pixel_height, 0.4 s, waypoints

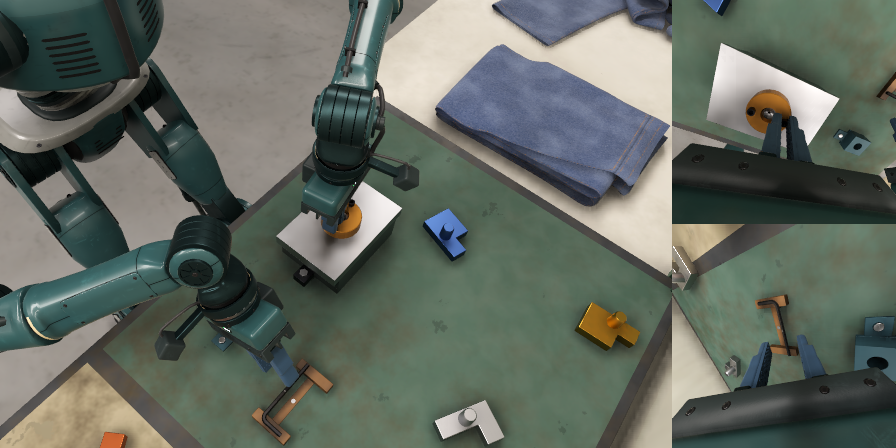R -25 696 224, 39 87 -31, -68 50 54, 36. L 45 654 426, 0 100 0, -47 0 -88, 9. Base. Camera 746, 6 84 54, 100 -7 0

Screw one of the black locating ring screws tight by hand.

R275366050 L331218094500608500515 B500500500
